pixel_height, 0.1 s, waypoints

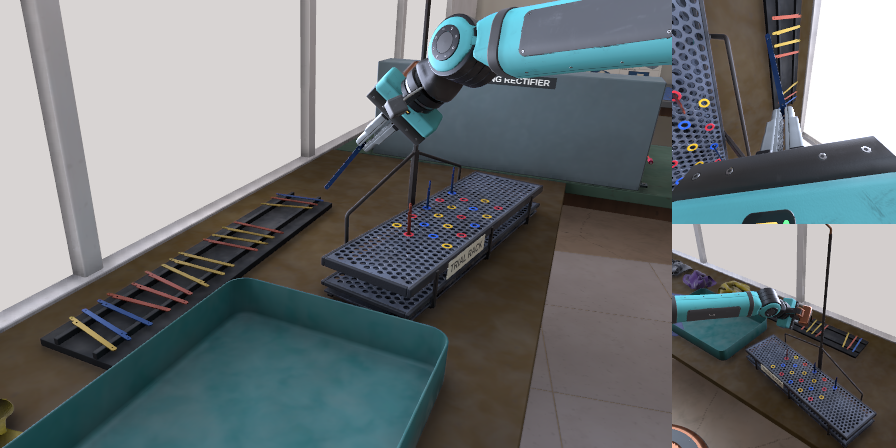R 58 223 875, -56 69 45, -74 -67 11, 5. Base. Camera 438, 1 39 92, 100 -2 0

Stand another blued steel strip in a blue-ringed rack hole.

R409126248553457486501 B500500500
